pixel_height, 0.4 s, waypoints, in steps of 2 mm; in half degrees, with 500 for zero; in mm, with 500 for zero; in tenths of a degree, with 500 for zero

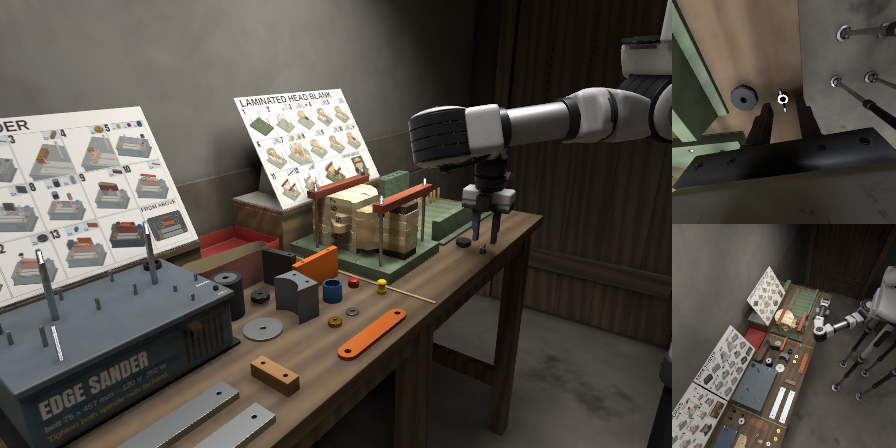R 353 405 1039, 0 100 0, 83 0 -56, 32. Base. Camera 1248, -1 33 94, 100 2 0

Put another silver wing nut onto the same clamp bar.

R482245409500499500500 B500500500
